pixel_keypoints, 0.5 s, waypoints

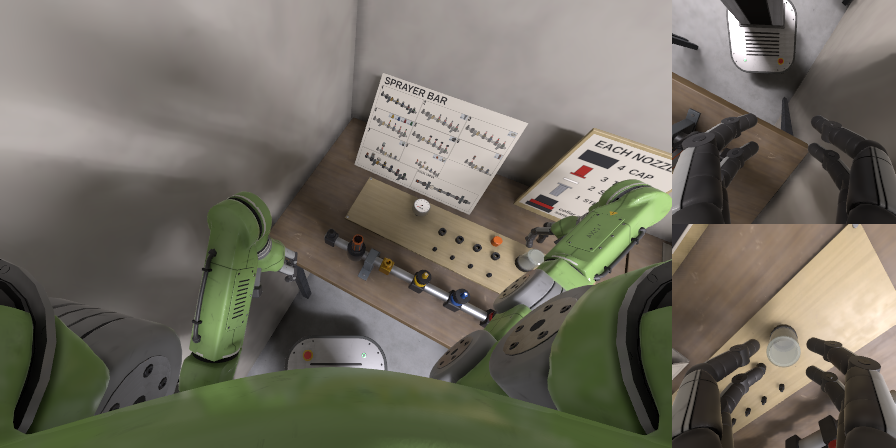R 556 77 756, 0 45 89, 35 83 -42, 52, tips 18 -34 147, 18 33 147, -18 34 147, -18 -34 147. L -150 110 665, -1 45 89, -100 0 -1, 60, tips 18 38 147, 18 -38 147, -18 -38 147, -18 38 147. Base. Head 0 63. Camera 810, 0 -45 -89

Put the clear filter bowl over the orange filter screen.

R724525564685534554702568556t500501500i500499500m500499500r500501500 L424540500420568500450568500t500500500i500500500m500500500r500500500 B500500500
